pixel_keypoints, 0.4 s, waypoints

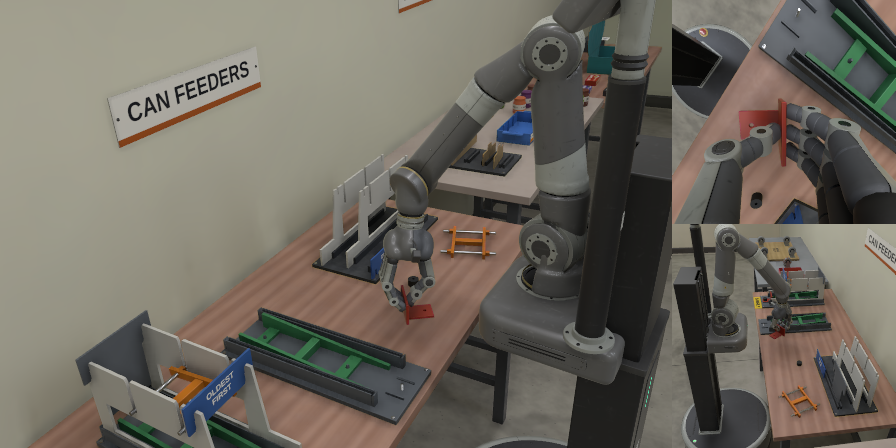R 159 170 1450, -4 95 31, -100 -3 -3, 0, tips 0 -14 175, 30 8 177, 0 9 177, -30 10 178. Base. Camera 1748, -7 -88 -46

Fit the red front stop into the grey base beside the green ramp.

R555583401551660406542656412t500528485i500484493m500486493r500485493 B500500500
